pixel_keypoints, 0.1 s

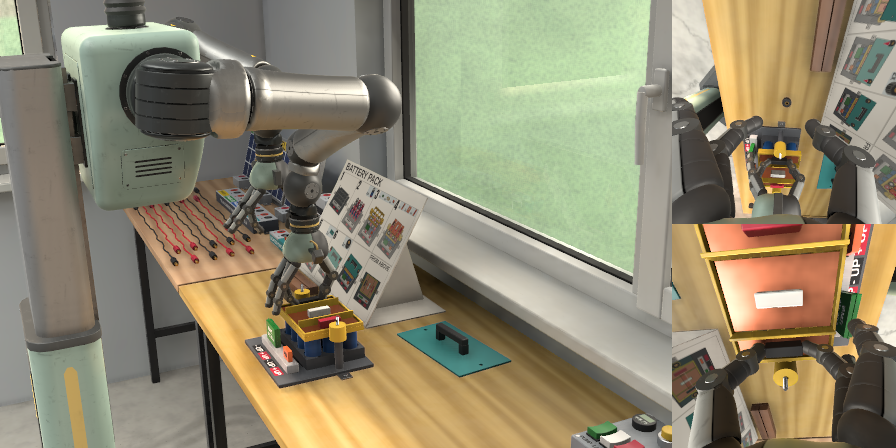R -56 151 1748, 4 96 29, -92 15 -36, 39, tips 0 -29 144, 23 78 145, 0 27 146, -23 77 145. L -136 1 1891, 5 96 29, 92 -15 35, 49, tips 0 34 145, 23 -100 131, 0 -32 147, -23 -102 129. Base. Camera 754, -4 -95 -29

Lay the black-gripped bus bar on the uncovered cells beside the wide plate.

R469526500484605500459611501t500499500i500500500m500501500r500500500 L434420500454495501422503499t500500500i500497497m500500500r500500500 B500500500
